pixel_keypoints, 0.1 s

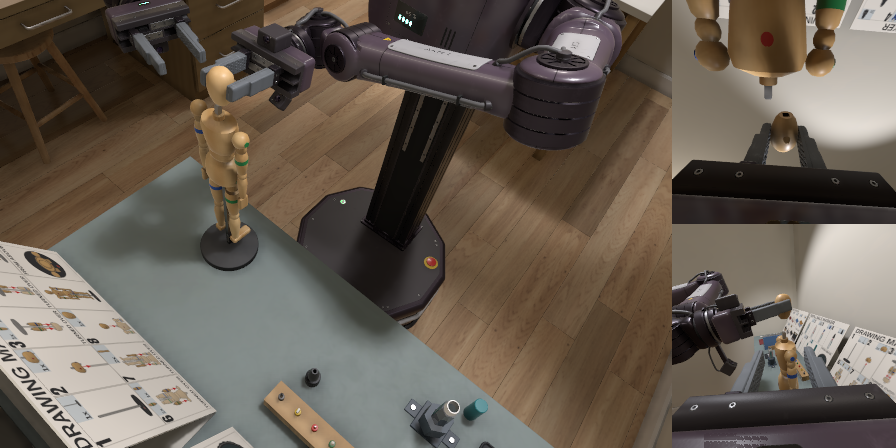R -225 -238 702, 59 70 -40, -80 42 -43, 50. L -141 -175 608, -55 51 -66, 81 53 -26, 32. Base. Camera 827, 13 -56 -81

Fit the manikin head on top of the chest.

R308186500 L437240525395290527369268519 B500500500
